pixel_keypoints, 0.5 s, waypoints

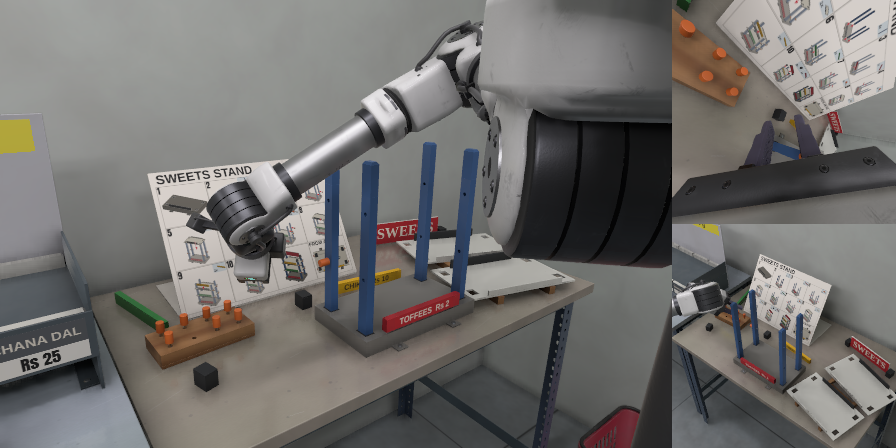R -124 66 803, 0 36 93, 4 -93 36, 30. Base. Camera 457, 1 -95 -31

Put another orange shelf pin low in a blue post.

R399535493377599463392565480 B500500500
